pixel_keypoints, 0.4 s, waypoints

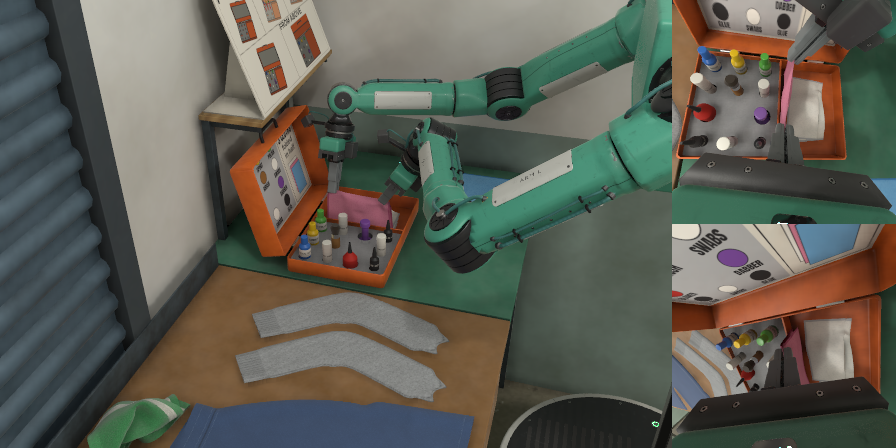R -6 -87 1723, -10 96 27, 39 -21 90, 2. L 112 -60 1670, -45 57 69, 43 -54 72, 2. Base. Camera 999, -3 -83 -55

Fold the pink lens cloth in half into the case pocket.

R504372511498447513500445509 L576413511551459509548463512 B500500500
